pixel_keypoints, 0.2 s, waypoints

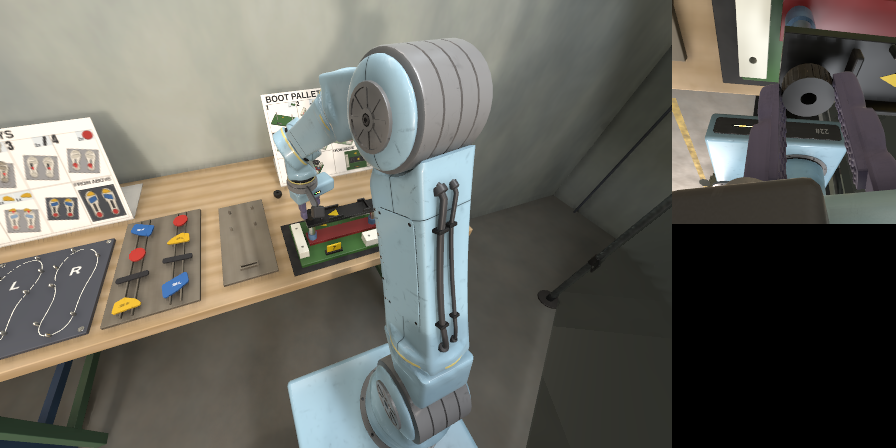R -77 -27 659, 0 69 73, 79 -45 42, 26. Camera 1448, 0 -69 -73

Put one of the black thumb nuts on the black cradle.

R464424510464482521473480496
